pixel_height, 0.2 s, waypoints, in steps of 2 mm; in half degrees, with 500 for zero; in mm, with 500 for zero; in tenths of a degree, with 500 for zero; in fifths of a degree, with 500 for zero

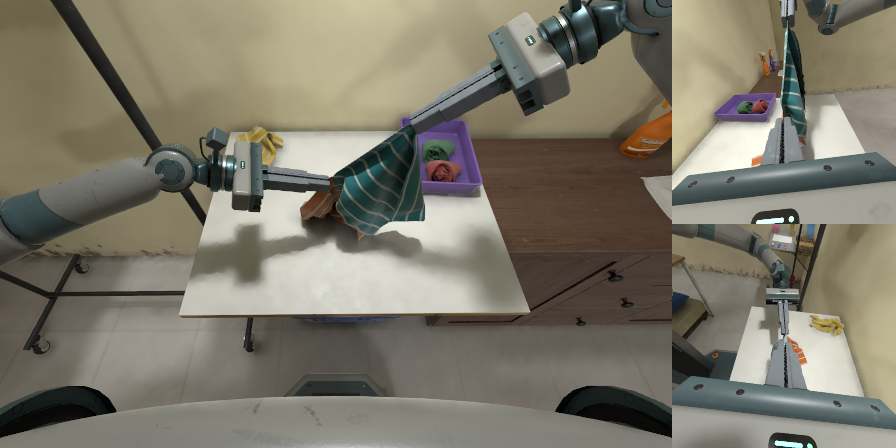R 128 285 378, -77 64 3, 4 0 100, 2. L -27 440 390, 93 33 16, 17 0 -99, 3. Base. Head 0 56. Camera 1447, 0 83 56, 100 0 0

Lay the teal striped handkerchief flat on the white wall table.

R421119582500500500498 L319184501499499501501 B500500500 E500500
